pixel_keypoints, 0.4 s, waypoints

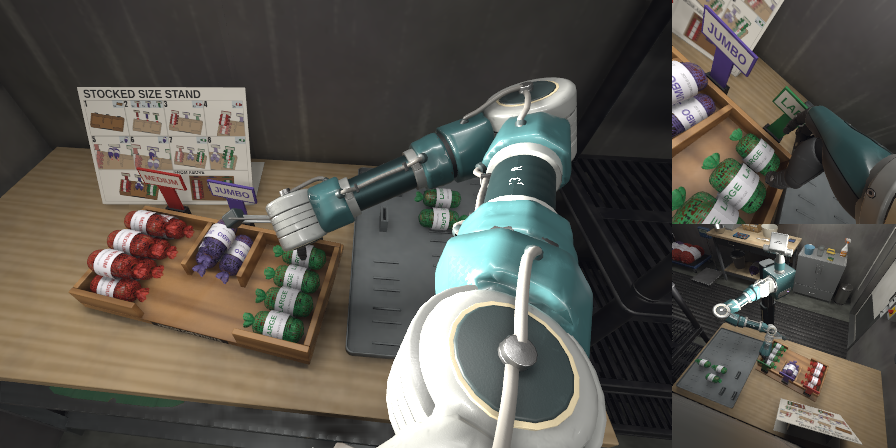R -64 25 684, 1 59 81, 4 -81 59, 47, tips 15 3 124, 15 85 126, 6 44 67, -10 41 59, -22 40 54. Base. Head -55 48. Camera 1475, 0 -67 -75

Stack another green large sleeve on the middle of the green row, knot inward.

R477432463490517456474489452t500505500i500500500m500500506r500499505l501499505 B500500500 E500500
